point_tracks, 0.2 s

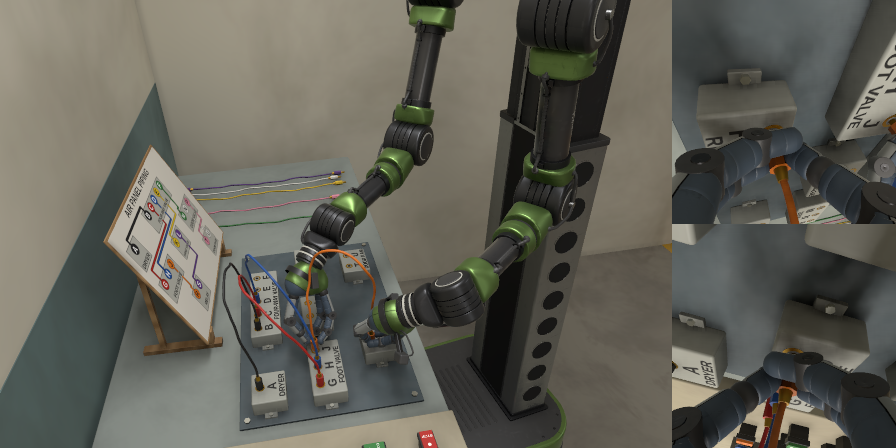R -50 229 1043, 9 100 0, 89 -8 44, 0, tips 0 -10 144, 12 -4 142, -12 14 147. L 72 229 1031, -29 50 82, -95 -10 -28, 0, tips 0 9 145, 12 3 142, -12 -16 147. Base. Camera 822, -6 -84 -54
0: (305.1, 276.9, 1.043)
1: (305.9, 336.5, 1.039)
2: (314.9, 334.8, 1.047)
3: (0.000, -0.010, 0.144)
4: (0.012, -0.004, 0.142)
5: (-0.012, 0.014, 0.147)
10: (393.9, 316.2, 0.933)
11: (366.1, 336.7, 1.028)
12: (375.4, 337.1, 1.034)
13: (0.000, 0.009, 0.145)
14: (0.012, 0.003, 0.142)
15: (-0.012, -0.016, 0.147)
base: (0.000, 0.000, 0.000)

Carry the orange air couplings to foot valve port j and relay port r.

0: (305.3, 275.6, 1.037)
1: (305.3, 335.5, 1.035)
2: (315.5, 333.4, 1.045)
3: (0.000, -0.013, 0.144)
4: (0.012, 0.000, 0.142)
5: (-0.012, 0.018, 0.147)
10: (392.8, 312.8, 0.932)
11: (365.2, 335.1, 1.026)
12: (375.9, 334.9, 1.033)
13: (0.000, 0.012, 0.145)
14: (0.012, -0.001, 0.142)
15: (-0.012, -0.018, 0.147)
